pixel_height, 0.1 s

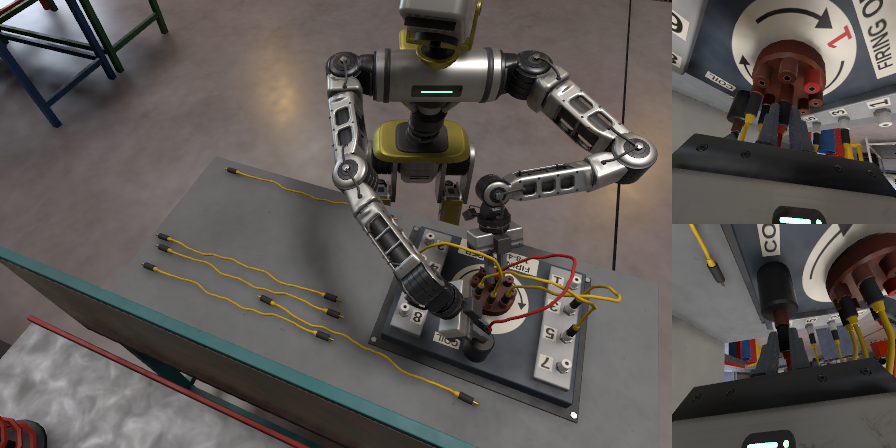R 259 873 356, 65 74 -14, 23 -1 97, 15. L 322 895 494, 11 83 -55, 98 1 21, 15. Base. Camera 1033, -4 80 59, 100 5 0

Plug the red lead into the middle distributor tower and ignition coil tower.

R480333140501500502485 L495275140500500501485 B500500500
